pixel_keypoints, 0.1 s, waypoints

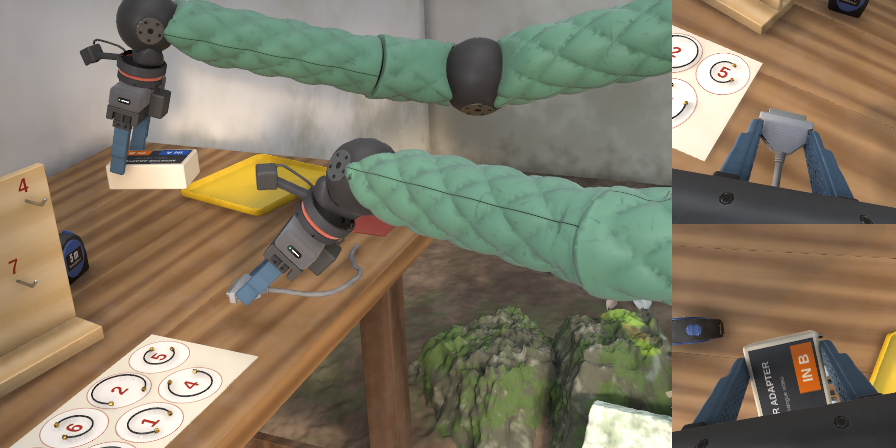R -310 -101 1440, -23 87 44, 16 -41 90, 69. L -100 73 1189, -64 61 47, 26 -41 87, 42. Camera 1390, -8 -91 -40

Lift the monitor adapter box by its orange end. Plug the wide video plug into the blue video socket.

R309256463285383475316357466 L486474492433550490418579496
